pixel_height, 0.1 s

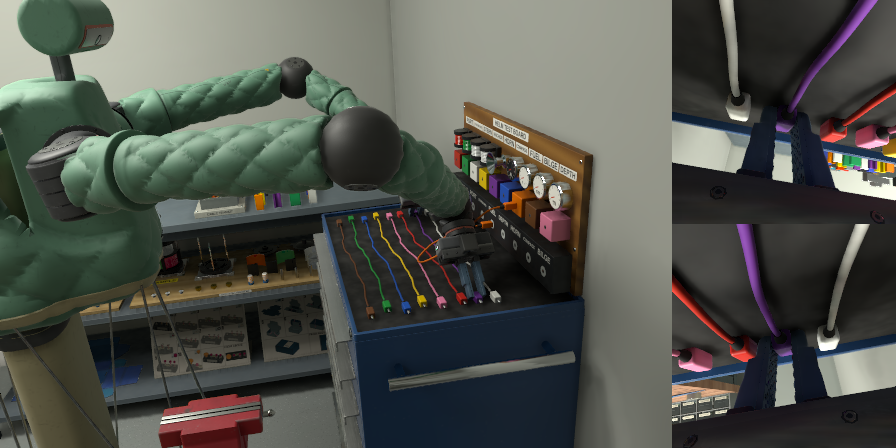R 235 571 999, 9 72 -69, 99 0 14, 14. L 177 570 1496, -7 72 69, -99 0 -10, 14. Camera 587, -4 37 93, 100 10 0

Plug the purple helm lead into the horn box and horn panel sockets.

R474285030499499499486 L414206031500501500486
